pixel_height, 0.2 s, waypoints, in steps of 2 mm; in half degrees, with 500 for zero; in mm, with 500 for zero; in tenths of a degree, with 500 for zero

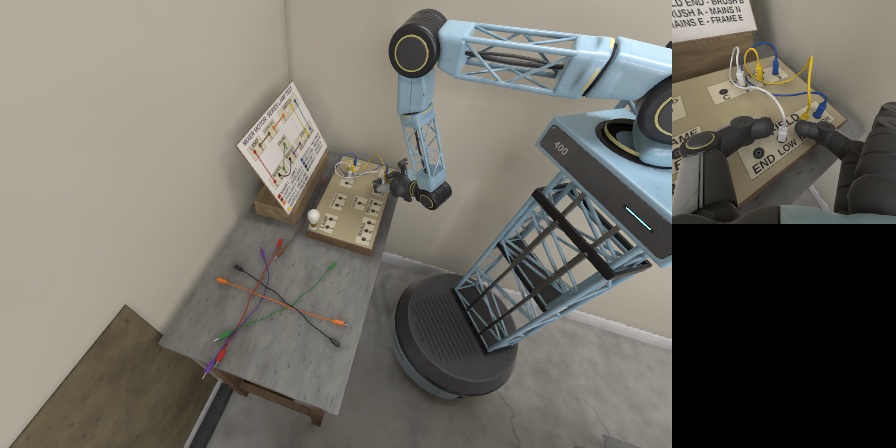R 241 849 902, -48 47 74, 82 -5 57, 25, tips 0 -25 158, 30 123 159, 0 23 160, -30 125 157. Base. Camera 1732, 5 79 61, 100 -6 0

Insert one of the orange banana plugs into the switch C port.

R384178447500500500499t500500499i500502498m500500500r500500500 B500500500
